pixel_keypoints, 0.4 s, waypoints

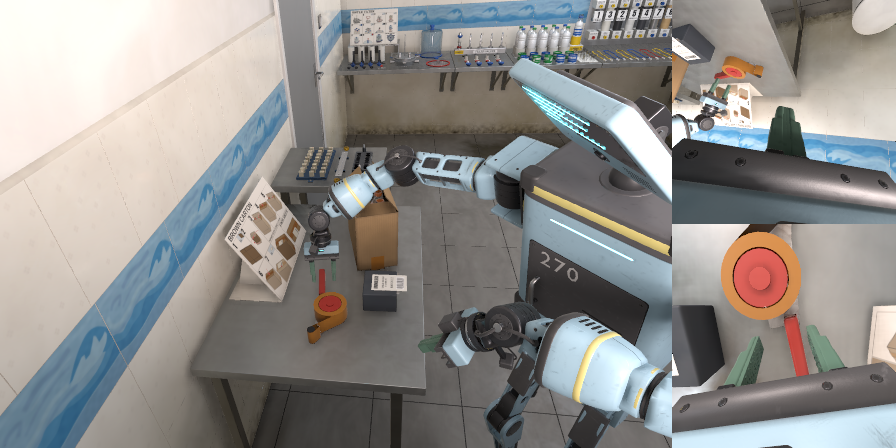R -40 177 1436, 7 94 33, -100 6 2, 55. L 183 248 880, -55 38 74, -57 47 -67, 0. Base. Camera 1044, -7 -83 -56

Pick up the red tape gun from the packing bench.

R482555531496602530475604530 L634663500585687498591674502 B500500500
